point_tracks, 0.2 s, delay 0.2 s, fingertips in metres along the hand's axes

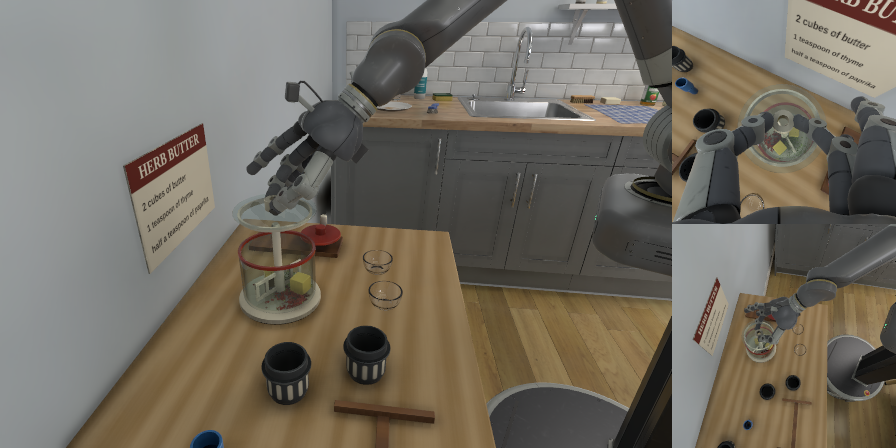R -93 -46 669, -66 73 15, -29 -44 85, 23, tips 0 -25 175, 30 96 176, 0 21 177, -30 95 176. Base. Camera 468, 0 -89 -45
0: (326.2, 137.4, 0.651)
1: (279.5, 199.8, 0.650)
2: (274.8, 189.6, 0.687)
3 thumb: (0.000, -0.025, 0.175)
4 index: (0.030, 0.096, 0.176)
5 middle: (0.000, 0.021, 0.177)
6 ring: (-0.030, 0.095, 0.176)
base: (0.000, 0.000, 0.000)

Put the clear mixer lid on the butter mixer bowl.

0: (325.9, 148.1, 0.669)
1: (280.0, 207.1, 0.675)
2: (276.9, 200.3, 0.699)
3 thumb: (0.000, -0.006, 0.168)
4 index: (0.030, 0.095, 0.177)
5 middle: (0.000, -0.008, 0.164)
6 ring: (-0.030, 0.095, 0.177)
